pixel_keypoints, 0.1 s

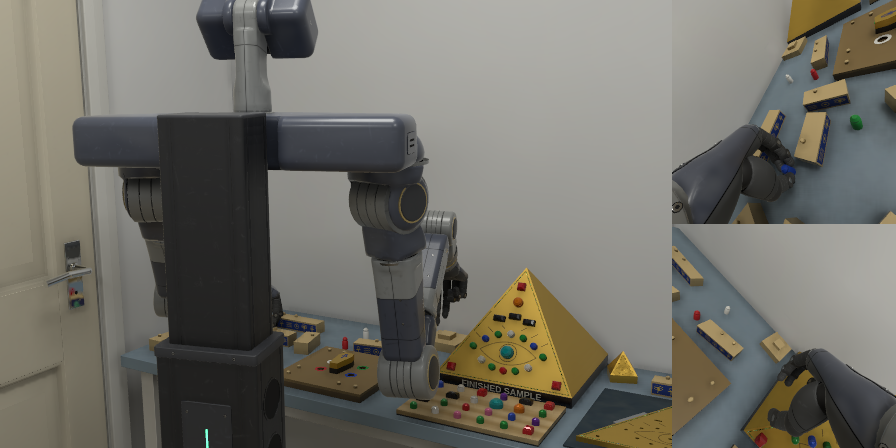R 215 189 1680, 1 98 18, 30 -18 94, 40, tips 15 19 125, 23 74 125, 7 74 125, -10 40 66, -21 39 60. L -174 251 1976, 2 98 18, -97 6 -22, 6, tips 15 -36 124, 24 -57 126, 6 -58 125, -10 -40 59, -21 -40 53. Base. Camera 1423, -2 -98 -18

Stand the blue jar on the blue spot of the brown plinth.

R602550500599639502604629498t500500500i500500500m500500500l499500499 L427572499424643499432642498t501492498i499506498m500503498r500499498l500499499
